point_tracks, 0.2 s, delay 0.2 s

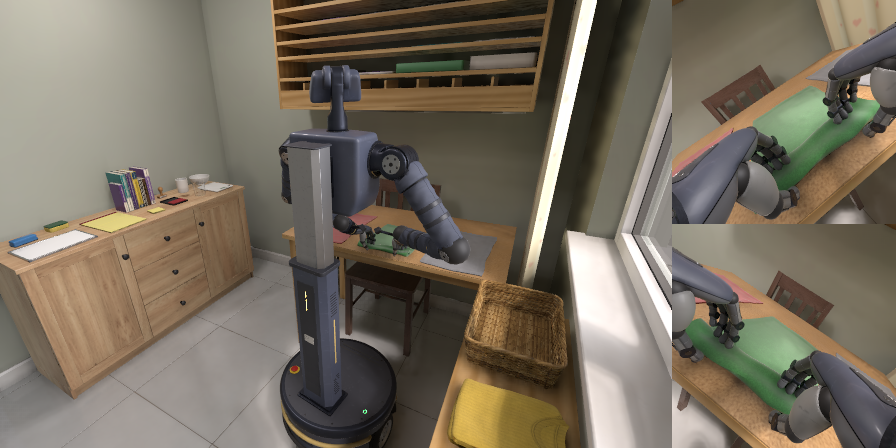R 276 122 1570, -4 76 65, 31 -61 73, 31, tips 15 24 124, 21 70 125, 4 70 125, -12 71 122, -27 73 109. L 162 100 1631, 33 83 45, -61 55 -56, 31, tips 15 -24 124, 21 -70 125, 4 -70 125, -13 -70 121, -28 -73 109. Base. Camera 788, -3 -92 -39
0: (398.8, 230.1, 1.492)
1: (393.6, 253.1, 1.552)
2: (395.6, 245.8, 1.589)
3: (0.015, 0.024, 0.124)
4: (0.021, 0.070, 0.125)
5: (0.004, 0.070, 0.125)
6: (-0.012, 0.071, 0.122)
7: (-0.027, 0.073, 0.109)
10: (361.3, 223.2, 1.577)
11: (365.7, 247.0, 1.617)
12: (371.6, 240.8, 1.645)
13: (0.015, -0.024, 0.124)
14: (0.021, -0.070, 0.125)
15: (0.004, -0.070, 0.125)
16: (-0.013, -0.070, 0.121)
17: (-0.028, -0.073, 0.109)
base: (0.000, 0.000, 0.000)

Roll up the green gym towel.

0: (398.6, 231.1, 1.489)
1: (394.3, 252.6, 1.558)
2: (395.9, 245.9, 1.588)
3: (0.015, 0.029, 0.124)
4: (0.021, 0.065, 0.125)
5: (0.004, 0.065, 0.125)
6: (-0.012, 0.066, 0.122)
7: (-0.027, 0.068, 0.109)
10: (360.9, 223.9, 1.576)
11: (366.4, 246.5, 1.624)
12: (371.4, 240.7, 1.647)
13: (0.015, -0.029, 0.124)
14: (0.021, -0.066, 0.125)
15: (0.004, -0.065, 0.125)
16: (-0.013, -0.065, 0.121)
17: (-0.028, -0.068, 0.109)
